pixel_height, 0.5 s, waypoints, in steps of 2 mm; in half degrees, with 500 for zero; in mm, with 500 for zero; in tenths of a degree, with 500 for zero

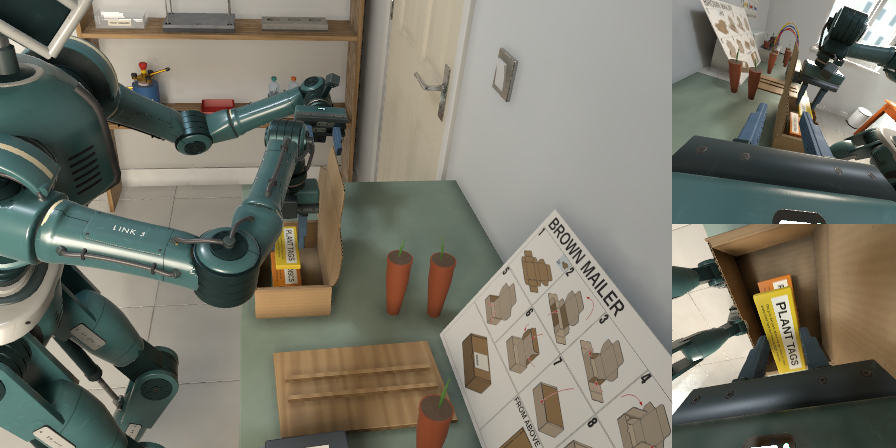R -61 653 916, 0 100 -1, 99 0 13, 43. L 4 565 1132, 13 18 -98, -99 -8 -14, 46. Base. Camera 1609, 3 55 83, 100 -5 0

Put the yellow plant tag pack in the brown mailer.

R285234478501500499490 L324147522 B500500500
